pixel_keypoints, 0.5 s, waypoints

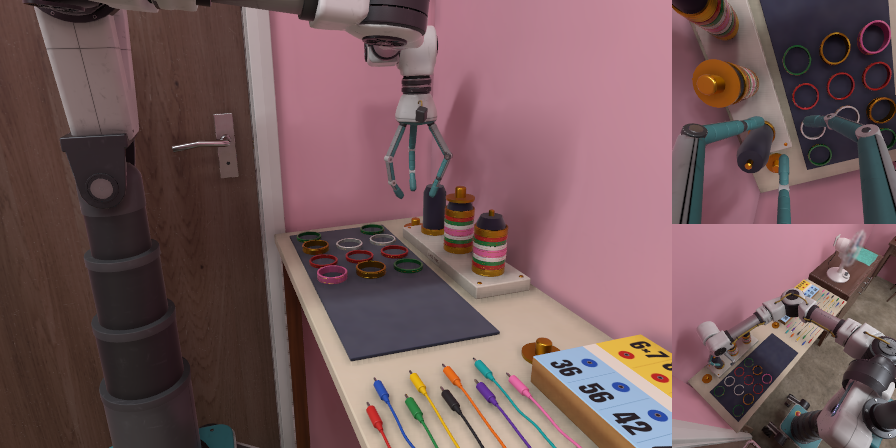R 171 -72 1061, 4 95 32, -85 -13 51, 62, tips 0 -38 199, 33 18 199, -32 19 200. Base. Camera 416, -4 -95 -32

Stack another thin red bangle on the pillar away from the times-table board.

R557436495576522493539513498t500500500i500500500m500500500
